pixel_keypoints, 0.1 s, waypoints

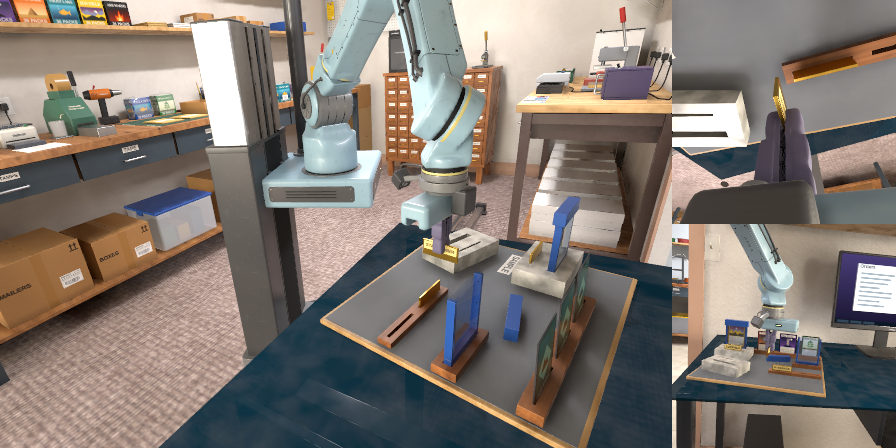R 162 30 580, 7 92 39, -71 33 -63, 2. Base. Camera 359, -7 -92 -40

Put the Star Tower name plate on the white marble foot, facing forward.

R617405551612511548613517546 B500500500
